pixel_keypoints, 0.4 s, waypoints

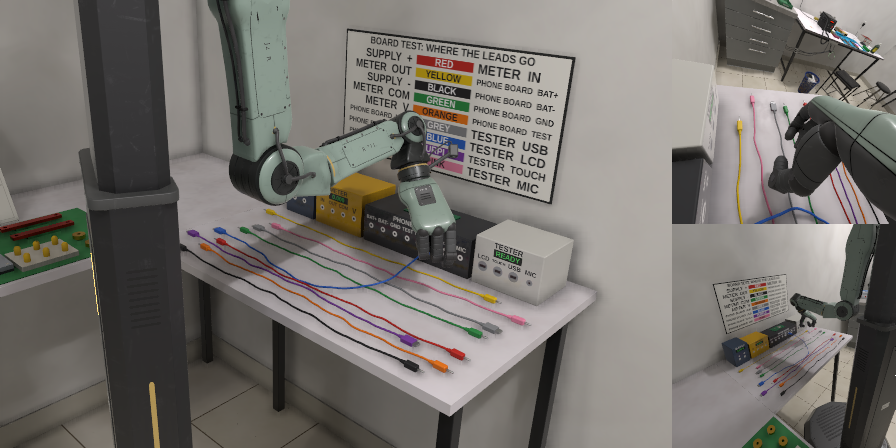R 206 69 1327, 12 85 51, 21 49 -85, 19, tips 22 30 129, 23 83 130, 8 53 90, -13 49 79. Base. Camera 643, 3 -93 -38

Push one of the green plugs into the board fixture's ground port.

R607506452616579449614598444t500500500i500500500m500499499r500500499 B500500500
